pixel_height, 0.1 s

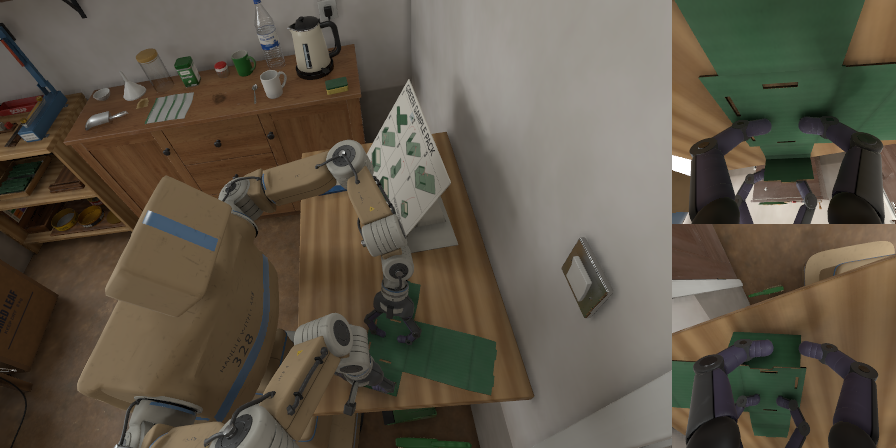R -74 897 227, 4 100 0, -95 3 32, 27, tips 0 -20 130, 0 24 132. L -14 921 334, -13 91 -38, 94 -1 -34, 28, tips 0 23 128, 0 -21 128. Base. Camera 922, -13 79 60, 99 16 0

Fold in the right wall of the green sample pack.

R370393014505499497480t500509494i500482490 L389340000500500501506t500502502i500497502 B500500500
